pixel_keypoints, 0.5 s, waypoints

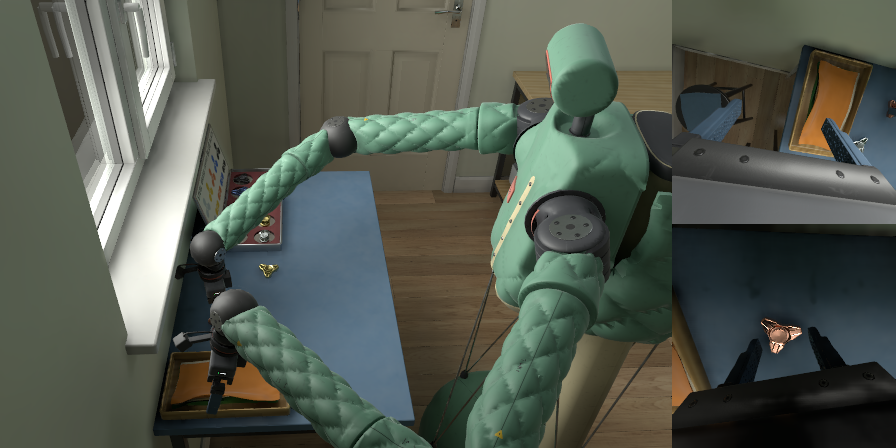R -317 223 1599, -2 78 62, -32 -59 74, 64. L -241 318 1202, -28 76 59, -5 -63 78, 110. Base. Camera 1217, 2 -78 -63

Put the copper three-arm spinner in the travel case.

R377583508385647508380615507 L390678500 B500500500
